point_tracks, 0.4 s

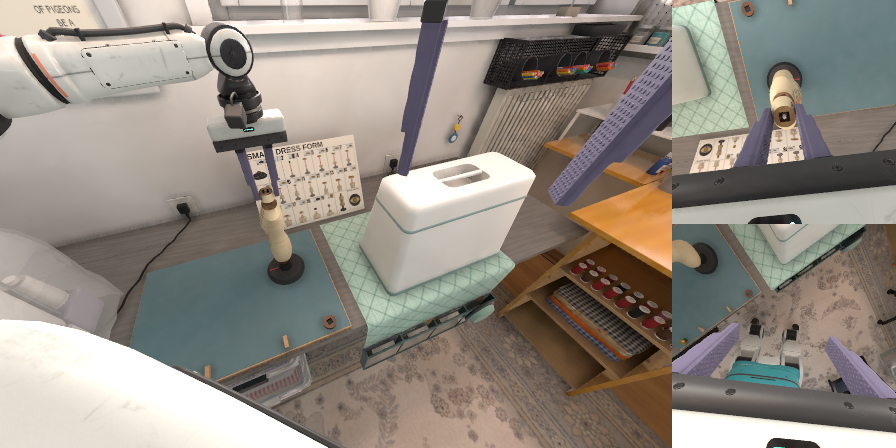R 138 -49 215, 0 71 70, 94 24 -25, 128. L -161 -75 516, 0 70 71, -93 25 -25, 33. Base. Camera 632, 0 -71 -70
0: (572.3, -7.7, 0.130)
1: (401.1, 158.5, 0.233)
2: (571.6, 187.8, 0.196)
10: (251.1, 140.1, 0.430)
11: (253.1, 193.1, 0.509)
12: (276.6, 188.0, 0.522)
base: (0.000, 0.000, 0.000)

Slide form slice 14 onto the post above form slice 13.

10: (253.3, 148.6, 0.442)
11: (256.0, 198.8, 0.521)
12: (276.9, 194.2, 0.534)
